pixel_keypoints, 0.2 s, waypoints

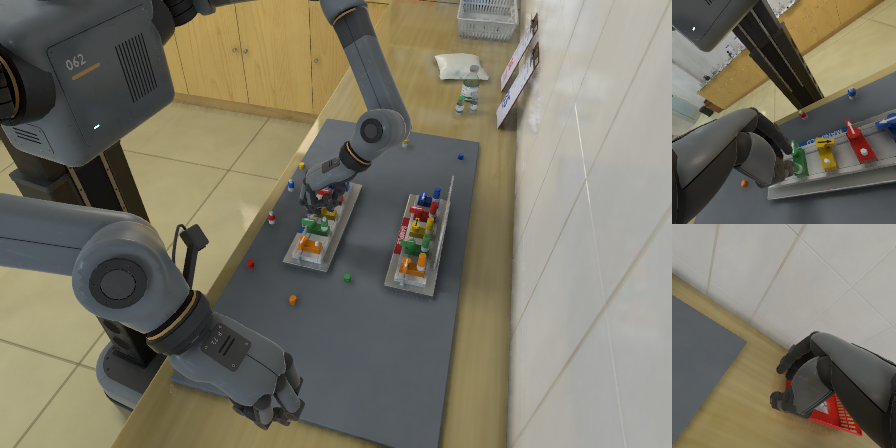R -83 195 527, 1 72 69, 93 25 -28, 28, tips 17 24 123, 25 68 125, 6 69 124, -13 40 67. L -24 -38 982, 1 74 68, 100 -2 1, 9, tips 17 -35 123, 25 -60 124, 6 -62 124, -13 -40 66. Base. Camera 755, 0 -72 -69

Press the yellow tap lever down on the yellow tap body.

R412666500407741501447766499t500500500i500500500m500500500r500500500 L485397509495465511479471502t500503500i500498500m500500500r500500501 B500500500
